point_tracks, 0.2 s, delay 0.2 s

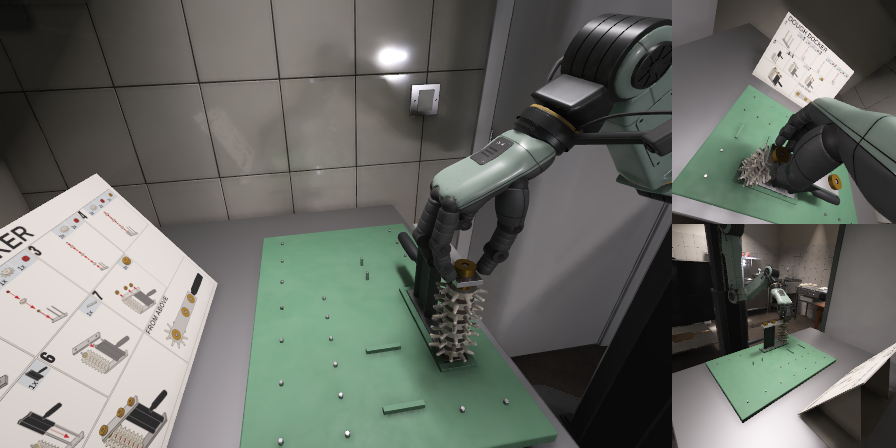R 168 51 407, 5 88 46, -100 4 1, 30, tips 20 32 149, 31 80 150, 8 81 149, -13 48 79. Base. Camera 422, -4 -89 -46
0: (480.6, 173.2, 0.351)
1: (484.3, 261.4, 0.407)
2: (445.7, 263.0, 0.407)
3: (0.020, 0.032, 0.149)
4: (0.031, 0.080, 0.150)
5: (0.008, 0.081, 0.149)
6: (-0.013, 0.048, 0.079)
base: (0.000, 0.000, 0.000)

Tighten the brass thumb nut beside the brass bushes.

0: (481.9, 170.0, 0.348)
1: (485.4, 259.2, 0.404)
2: (446.5, 260.9, 0.404)
3: (0.019, 0.032, 0.149)
5: (0.008, 0.081, 0.150)
